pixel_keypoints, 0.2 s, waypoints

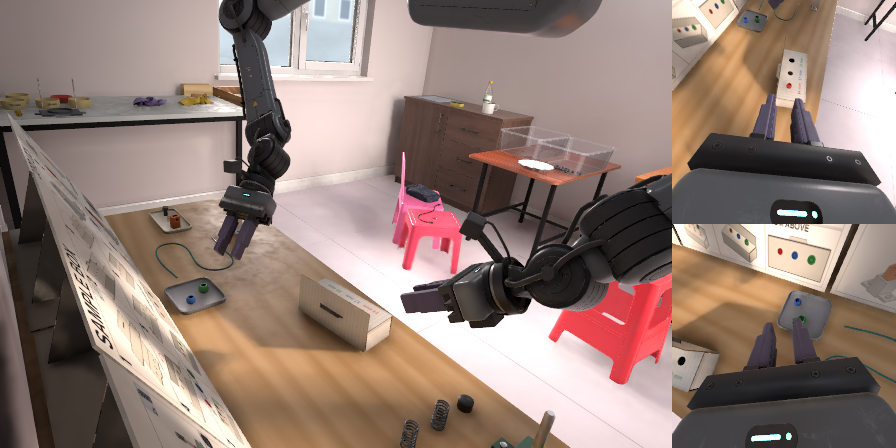R -203 49 827, -31 88 -36, -94 -22 28, 26. L 119 108 636, -66 23 71, 67 -24 70, 24. Base. Camera 1285, 9 -91 -41

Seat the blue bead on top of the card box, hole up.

R400466496387553496367545494 L655594500 B500500500
